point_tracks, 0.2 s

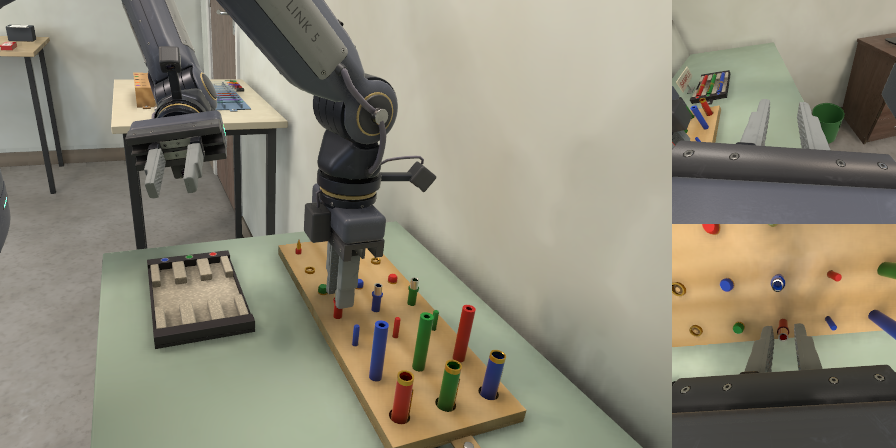R 5 80 614, -6 90 43, 35 42 -84, 22. L -181 -46 561, 16 61 -77, -98 15 -8, 30. Base. Camera 374, 6 -90 -43
0: (346.4, 197.9, 0.563)
1: (333.1, 280.5, 0.632)
2: (345.6, 298.8, 0.597)
10: (179.5, 130.2, 0.653)
11: (148.0, 184.7, 0.559)
12: (193.8, 178.1, 0.563)
base: (0.000, 0.000, 0.000)

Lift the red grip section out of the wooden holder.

0: (346.4, 198.0, 0.563)
1: (333.1, 280.5, 0.632)
2: (345.5, 298.9, 0.597)
10: (171.6, 164.3, 0.624)
11: (147.5, 214.8, 0.520)
12: (197.6, 208.6, 0.532)
